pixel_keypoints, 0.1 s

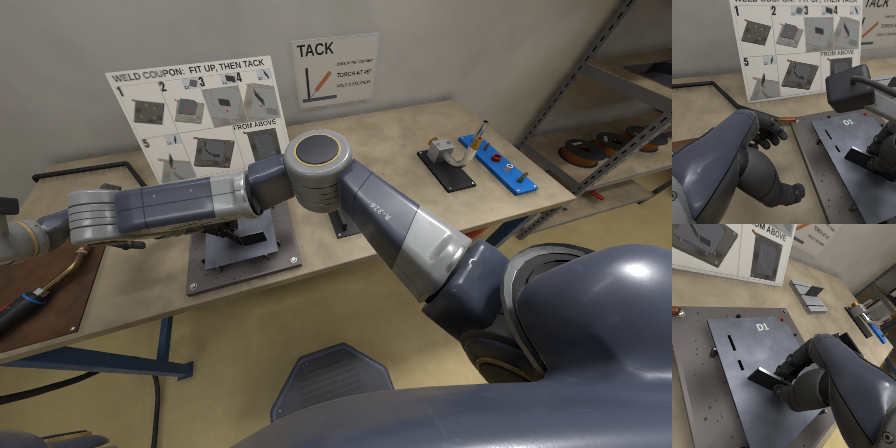R -265 15 539, 0 53 85, 55 -71 45, 0, tips 14 39 124, 24 52 126, 6 54 125, -10 43 56, -22 42 51. L -422 11 489, 57 30 77, 33 77 -55, 64, tips 15 -7 124, 21 -86 126, 4 -86 125, -12 -87 122, -27 -89 109. Base. Camera 509, 0 -58 -81

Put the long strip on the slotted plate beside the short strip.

R363462501t501501500i499499499m500500500r500500500l501499501 L221477500302528504307487497t501500500i500500500m500501500r499500499l500501500 B500500500
